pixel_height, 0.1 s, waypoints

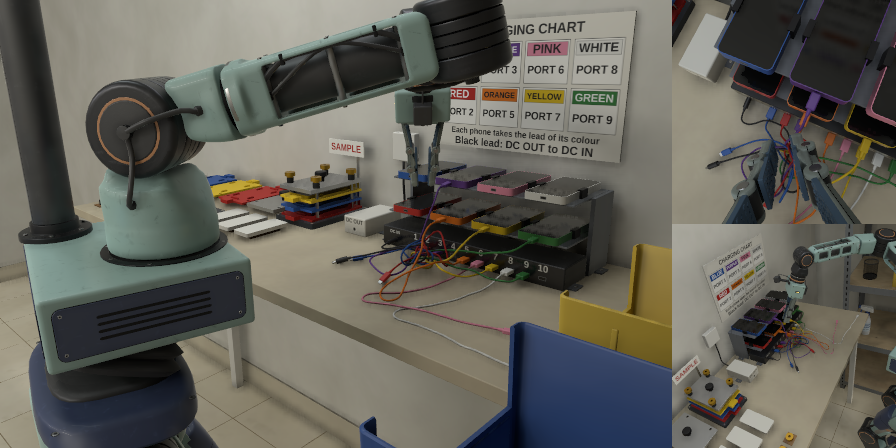R 160 230 1093, 7 94 34, 99 -2 -13, 18. Base. Camera 417, -1 28 96, 100 3 0

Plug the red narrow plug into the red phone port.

R408182178492432501501 B500500500
